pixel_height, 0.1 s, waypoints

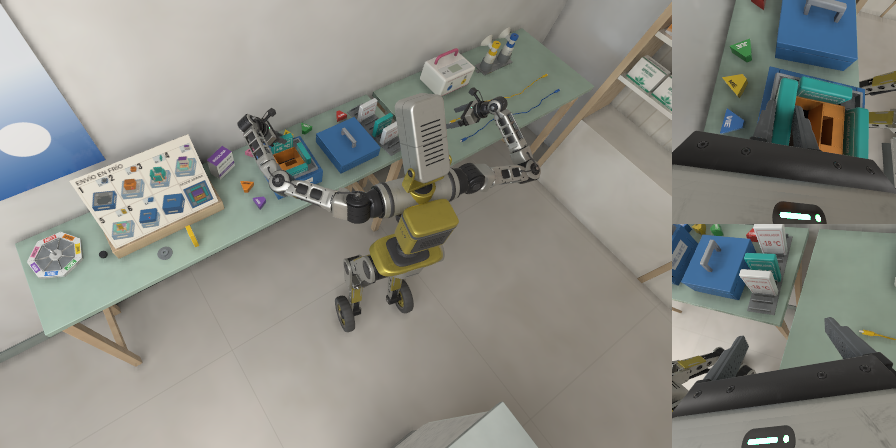R 614 1274 1257, -58 74 34, 51 0 86, 107. L -124 1354 1158, 58 74 33, 49 0 -87, 23. Base. Camera 1509, 7 87 48, 100 -8 0

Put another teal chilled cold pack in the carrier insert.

R451117236500500500500 L281143119500499500477 B500500500
